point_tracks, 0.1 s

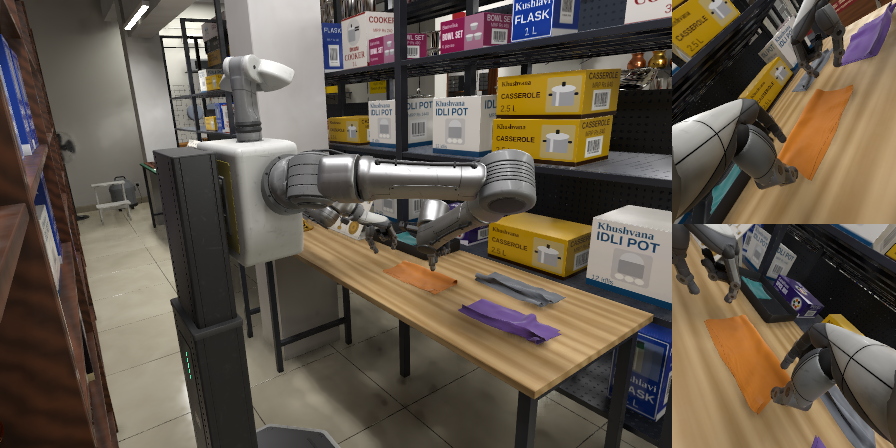R 304 119 1320, 6 91 41, 42 -40 82, 19, tips 15 26 134, 17 75 135, 7 47 80, -11 43 71. L 167 83 1473, 25 90 37, -97 24 8, 26, tips 14 -21 134, 17 -80 135, 7 -47 80, -11 -43 71. Base. Camera 597, -6 -96 -28
0: (434.5, 226.4, 1.271)
1: (431.7, 264.4, 1.305)
2: (434.5, 258.6, 1.336)
3: (0.015, 0.026, 0.134)
4: (0.017, 0.075, 0.135)
5: (0.007, 0.047, 0.080)
6: (-0.011, 0.043, 0.071)
10: (375.9, 215.7, 1.428)
11: (376.9, 248.5, 1.474)
12: (389.9, 245.4, 1.471)
13: (0.014, -0.021, 0.134)
14: (0.017, -0.080, 0.135)
15: (0.007, -0.047, 0.080)
16: (-0.011, -0.043, 0.071)
base: (0.000, 0.000, 0.000)

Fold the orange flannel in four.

0: (437.9, 225.6, 1.280)
1: (434.5, 263.6, 1.312)
2: (435.6, 257.9, 1.345)
5: (0.006, 0.047, 0.080)
6: (-0.011, 0.043, 0.070)
10: (377.1, 215.9, 1.428)
11: (378.0, 248.3, 1.477)
12: (391.1, 246.0, 1.467)
